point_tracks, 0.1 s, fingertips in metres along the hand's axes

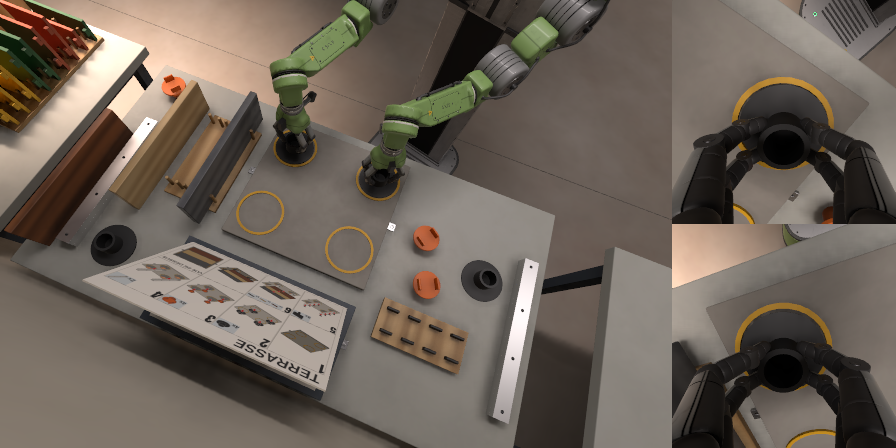R -124 -255 964, -6 34 94, 78 60 -16, 27, tips 19 -21 145, 18 21 145, -18 27 145, -18 -29 146. L 133 -146 949, -6 34 94, 99 -10 9, 35, tips 18 25 146, 18 -26 146, -18 -26 146, -18 26 146. Base. Camera 1691, 6 -33 -94
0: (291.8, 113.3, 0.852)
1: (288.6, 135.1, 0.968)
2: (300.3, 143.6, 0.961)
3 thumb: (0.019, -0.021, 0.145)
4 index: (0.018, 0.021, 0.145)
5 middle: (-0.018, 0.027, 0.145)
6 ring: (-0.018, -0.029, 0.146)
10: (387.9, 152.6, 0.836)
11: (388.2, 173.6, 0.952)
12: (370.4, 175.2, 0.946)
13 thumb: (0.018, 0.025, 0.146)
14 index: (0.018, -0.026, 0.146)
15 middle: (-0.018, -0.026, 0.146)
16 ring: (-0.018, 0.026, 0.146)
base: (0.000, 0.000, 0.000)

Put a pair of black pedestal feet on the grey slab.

0: (291.5, 114.6, 0.855)
1: (290.3, 137.4, 0.971)
2: (298.2, 143.2, 0.966)
3 thumb: (0.018, -0.013, 0.142)
4 index: (0.020, 0.006, 0.140)
5 middle: (-0.016, 0.003, 0.138)
6 ring: (-0.016, -0.003, 0.137)
10: (386.9, 153.2, 0.837)
11: (385.0, 174.3, 0.952)
12: (372.1, 175.4, 0.948)
13 thumb: (0.018, 0.010, 0.142)
14 index: (0.019, -0.003, 0.138)
15 middle: (-0.017, -0.003, 0.138)
16 ring: (-0.017, 0.003, 0.139)
